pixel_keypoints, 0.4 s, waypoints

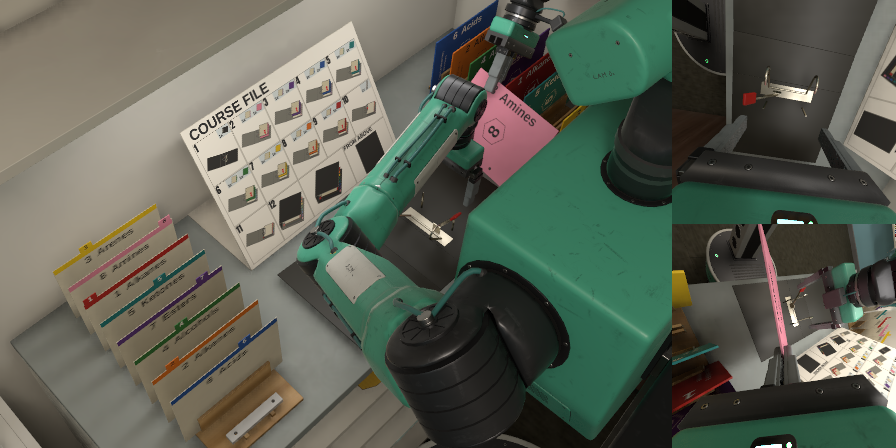R 299 -264 1506, -35 90 24, -63 -4 -77, 2. L 204 -79 1477, -1 61 79, -71 -57 43, 106. Base. Camera 2086, 0 -61 -79

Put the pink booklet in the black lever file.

R680204500656294499652292501 L611407536 B500500500
